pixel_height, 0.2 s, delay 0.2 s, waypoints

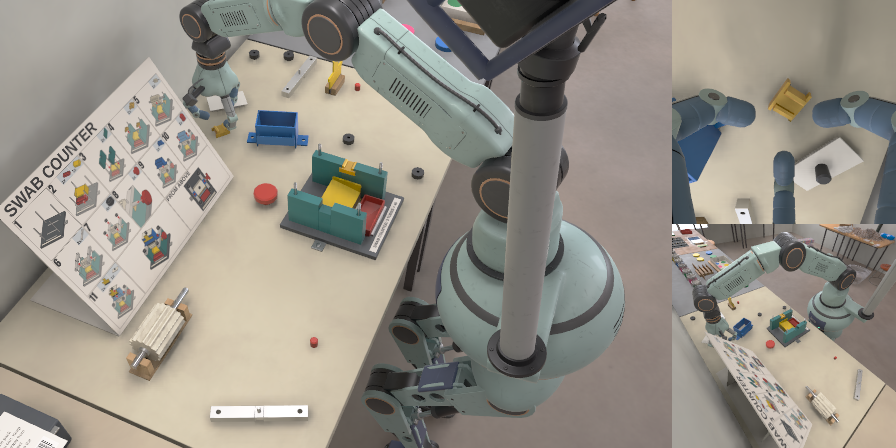R -235 970 1109, 1 100 -1, -55 1 83, 47, tips 0 -32 132, 27 16 132, -27 16 132. Base. Camera 1013, 2 77 64, 100 -2 0

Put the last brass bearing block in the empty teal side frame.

R217121025501507501501t500500500i499499500m499500500 B499500500
